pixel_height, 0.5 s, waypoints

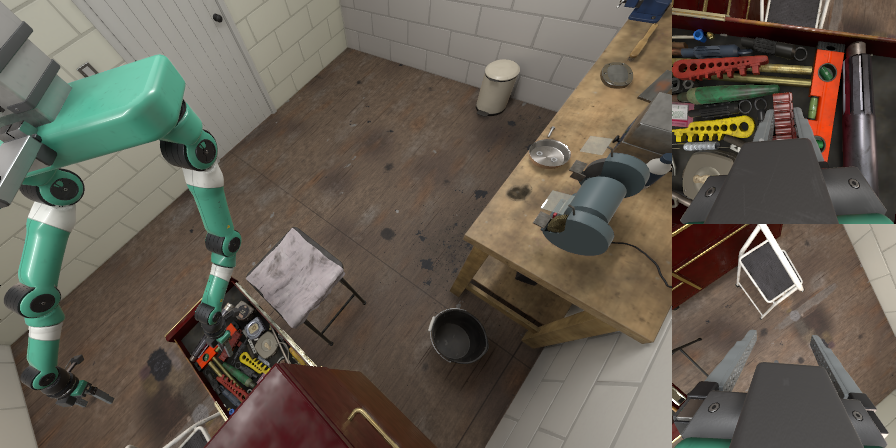R -1037 938 -78, -11 94 -33, -98 -16 -11, 80. L -638 1035 82, -20 90 -38, -88 0 47, 27. Base. Camera 1106, -18 86 48, 98 21 0

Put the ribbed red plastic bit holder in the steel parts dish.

R096401169 L222333148476500510495 B499502500
